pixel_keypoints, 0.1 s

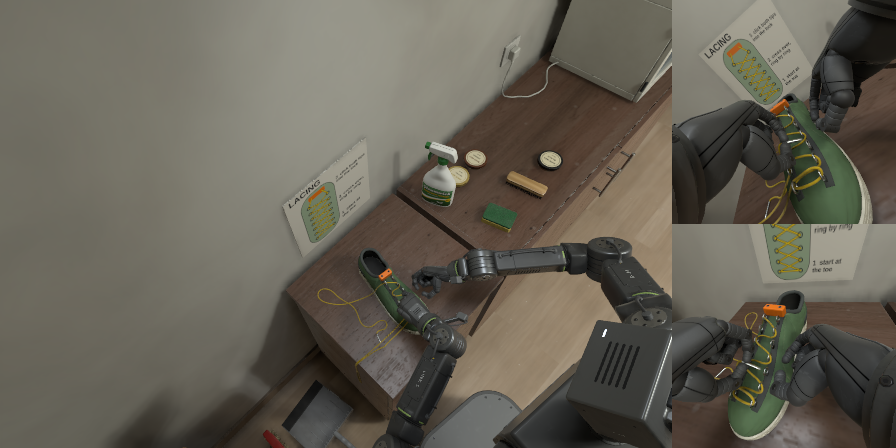R 238 196 1259, -42 82 39, -60 -57 56, 5, tips 15 27 91, 15 52 92, 5 36 62, -8 34 55, -18 32 50. L 203 223 1240, -7 14 99, 63 77 -6, 0, tips 15 -32 90, 17 -44 91, 6 -38 54, -9 -35 49, -18 -35 44. Base. Camera 1295, -10 -50 -86

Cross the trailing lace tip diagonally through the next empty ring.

R603552500586606498578596502t500500500i500500500m500500500r500500500l500500500 L583616504572622502568614502t501496498i500503498m500500500r500500500l500500500 B500500500
